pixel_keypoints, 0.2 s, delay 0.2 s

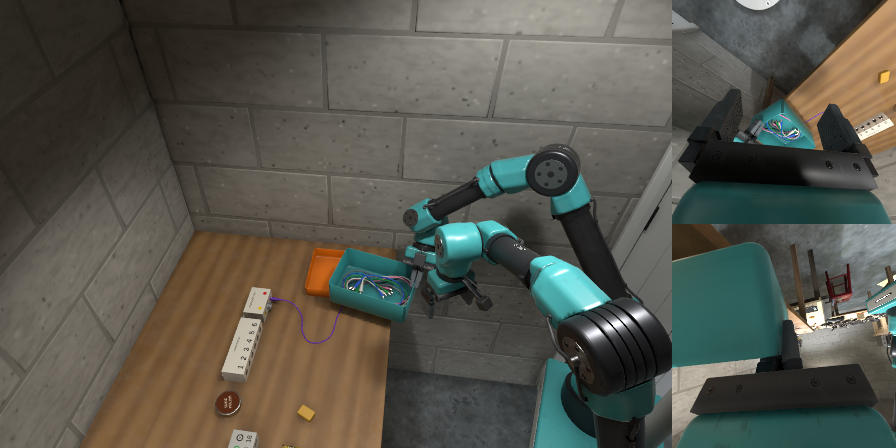R 236 175 1386, -23 97 9, 93 24 -29, 3. L 263 187 1104, 5 77 64, -93 27 -25, 94. Camera 2021, -2 -73 -68

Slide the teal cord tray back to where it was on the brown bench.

R572531493552583499555587499 L616594457588660459632636460
